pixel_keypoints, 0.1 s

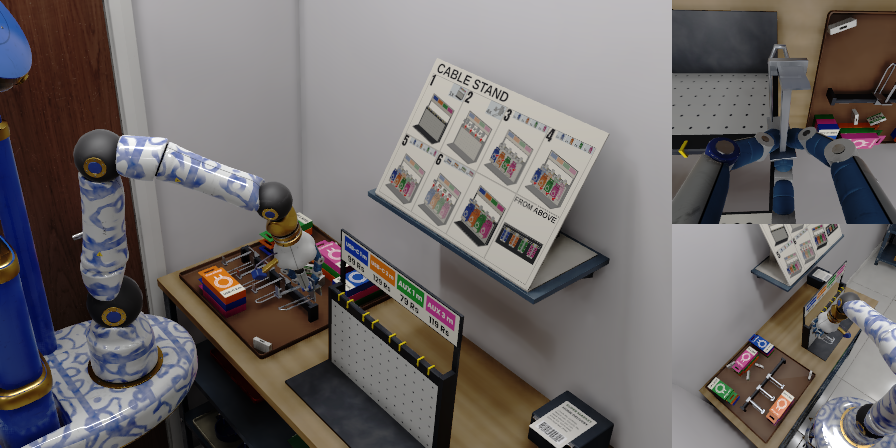R -58 123 1746, 24 67 71, -16 -69 70, 4, tips 0 -9 146, 8 4 147, -10 5 148. Base. Camera 1290, 0 -84 -54

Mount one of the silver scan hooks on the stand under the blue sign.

R466533475483592478482583475t500508496i488495493m514494492
